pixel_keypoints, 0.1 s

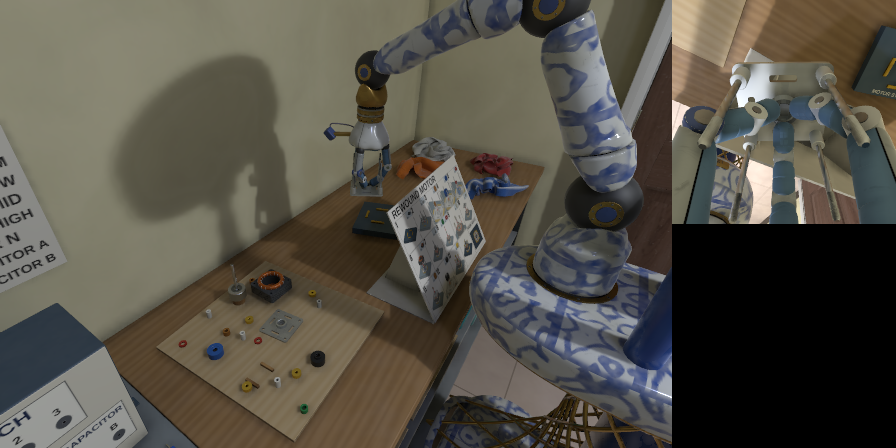R 74 -105 895, -1 85 53, 56 -44 70, 11, tips 0 -12 144, 13 6 145, -13 7 144. Base. Camera 681, 0 -85 -53

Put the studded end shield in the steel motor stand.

R537351550532423552537419542t500512493i482491489m518490488 B500500500
